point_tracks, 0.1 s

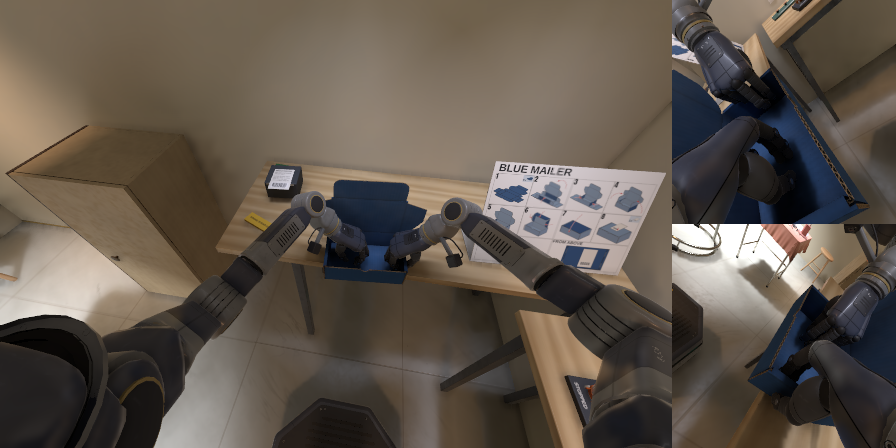R 191 122 737, 9 64 76, -99 0 11, 7, tips 16 36 123, 23 56 124, 6 59 123, -10 43 53, -22 42 50. L 45 108 770, 1 66 76, -99 -7 7, 16, tips 15 -33 123, 23 -63 125, 6 -65 125, -10 -40 65, -22 -39 59. Base. Camera 665, 0 -66 -75
0: (405.5, 240.7, 0.646)
1: (405.2, 265.0, 0.736)
2: (395.7, 264.8, 0.739)
3: (0.016, 0.036, 0.123)
4: (0.023, 0.056, 0.124)
5: (0.006, 0.059, 0.123)
6: (-0.010, 0.043, 0.053)
7: (-0.022, 0.042, 0.050)
10: (351.2, 234.1, 0.679)
11: (343.8, 258.2, 0.771)
12: (355.6, 259.1, 0.768)
13: (0.015, -0.033, 0.123)
14: (0.023, -0.063, 0.125)
15: (0.006, -0.065, 0.125)
16: (-0.010, -0.040, 0.065)
17: (-0.022, -0.039, 0.059)
base: (0.000, 0.000, 0.000)

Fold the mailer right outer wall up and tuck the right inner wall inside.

0: (406.0, 244.9, 0.660)
1: (404.5, 269.3, 0.748)
2: (397.6, 269.1, 0.751)
3: (0.016, 0.041, 0.122)
4: (0.022, 0.054, 0.124)
5: (0.006, 0.060, 0.123)
6: (-0.010, 0.043, 0.054)
7: (-0.022, 0.042, 0.051)
10: (350.9, 236.3, 0.686)
11: (342.3, 260.0, 0.777)
12: (355.6, 261.2, 0.775)
13: (0.015, -0.029, 0.124)
14: (0.023, -0.065, 0.125)
15: (0.006, -0.065, 0.126)
17: (-0.021, -0.040, 0.059)
